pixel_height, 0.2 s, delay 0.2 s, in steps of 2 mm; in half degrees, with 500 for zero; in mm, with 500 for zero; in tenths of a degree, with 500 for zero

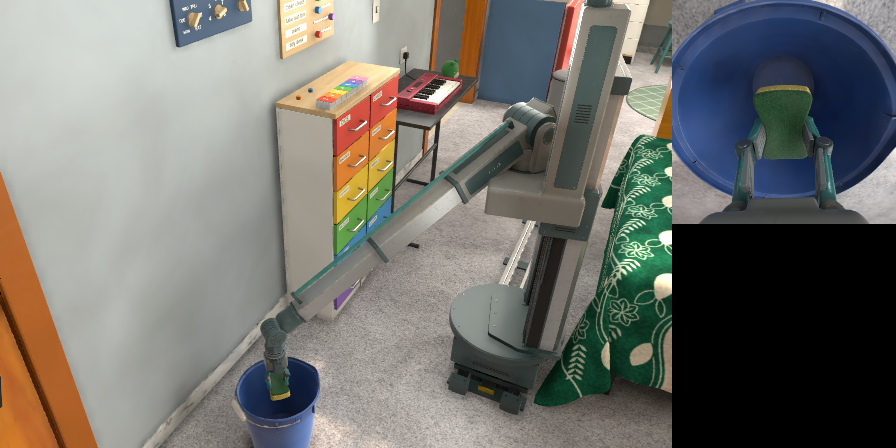R -199 1481 1341, 0 100 0, 95 0 31, 45. Base. Camera 1740, 0 53 85, 100 0 0

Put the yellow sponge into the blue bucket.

R277391105500500500498 B500500500
